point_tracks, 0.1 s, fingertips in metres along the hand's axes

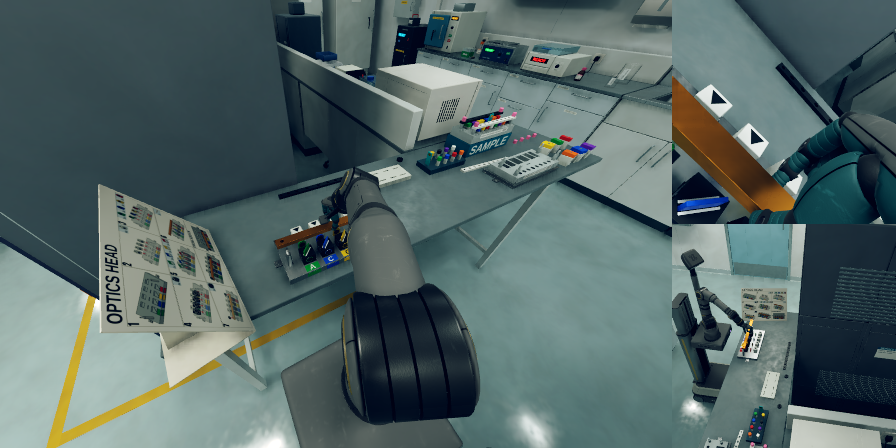R -14 -1 636, 0 71 70, -45 -63 63, 11, tips 13 22 104, 14 53 105, 5 38 53. Base. Camera 584, 0 -70 -72
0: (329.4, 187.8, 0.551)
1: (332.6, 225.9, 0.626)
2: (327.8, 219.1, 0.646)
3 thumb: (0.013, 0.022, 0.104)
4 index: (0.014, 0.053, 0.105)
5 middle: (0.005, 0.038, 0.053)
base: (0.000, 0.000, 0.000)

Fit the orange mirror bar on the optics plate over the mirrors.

0: (332.4, 190.3, 0.556)
1: (334.6, 226.7, 0.634)
2: (331.4, 222.4, 0.647)
3 thumb: (0.014, 0.038, 0.100)
4 index: (0.016, 0.039, 0.100)
5 middle: (0.005, 0.037, 0.053)
